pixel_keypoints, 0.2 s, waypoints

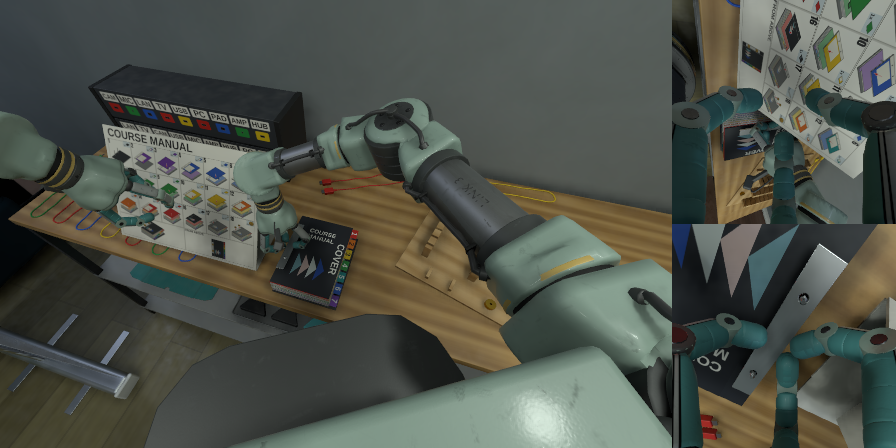R -122 54 709, 12 64 76, -95 -15 28, 16, tips 0 -23 133, 10 8 130, -9 8 130. L -364 -41 558, 26 25 93, -46 -82 35, 40, tips 0 28 147, 24 -14 146, -24 -14 146. Base. Head -13 52. Camera 652, 0 -61 -79

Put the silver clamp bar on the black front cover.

R438485507456533509448530503t500506497i499496499m501496498 L256433500316449502323489498i500500501m500500501 B500500500
